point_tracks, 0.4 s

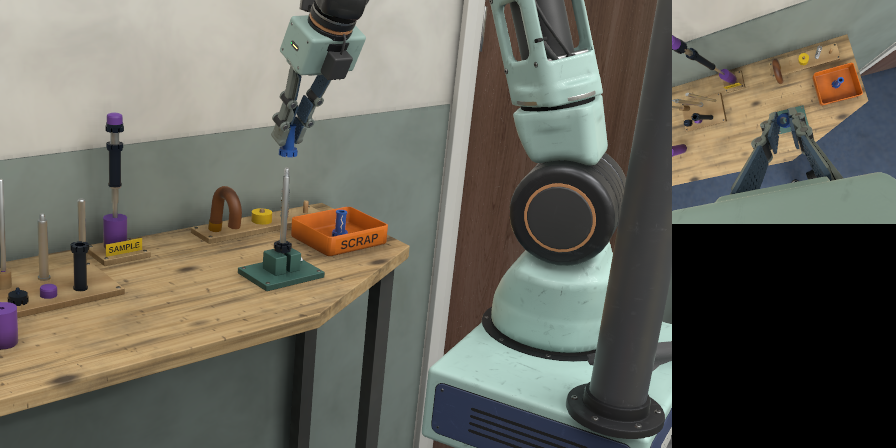R -68 -140 1498, -32 72 62, 79 -16 60, 17. Camera 624, 7 -94 -34
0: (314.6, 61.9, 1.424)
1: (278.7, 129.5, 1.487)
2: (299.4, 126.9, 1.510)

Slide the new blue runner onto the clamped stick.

0: (313.7, 76.3, 1.431)
1: (280.0, 142.8, 1.496)
2: (296.8, 140.5, 1.514)
